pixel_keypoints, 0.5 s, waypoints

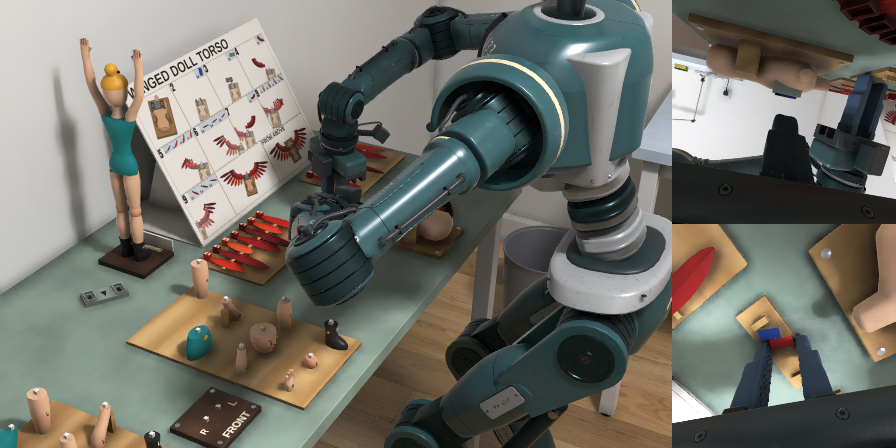R -4 -37 1826, -7 81 58, 62 49 -61, 24. L 56 -26 1668, 46 -12 88, -87 -25 42, 0. Base. Camera 909, 1 -86 -50

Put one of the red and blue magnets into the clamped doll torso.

R500385501490461499502476502 L500488500526474501539479499 B500500500
